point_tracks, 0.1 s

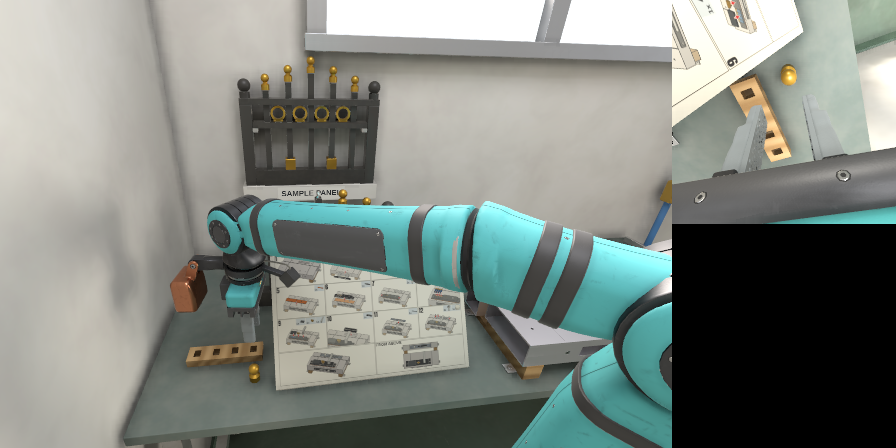R -163 201 669, -2 90 44, 2 44 -90, 34. Base. Camera 615, 3 -90 -44
0: (245.2, 275.2, 0.616)
1: (253.6, 317.3, 0.693)
2: (248.0, 336.9, 0.645)
base: (0.000, 0.000, 0.000)

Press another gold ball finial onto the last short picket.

0: (245.8, 303.8, 0.635)
1: (252.2, 341.4, 0.712)
2: (250.1, 362.2, 0.664)
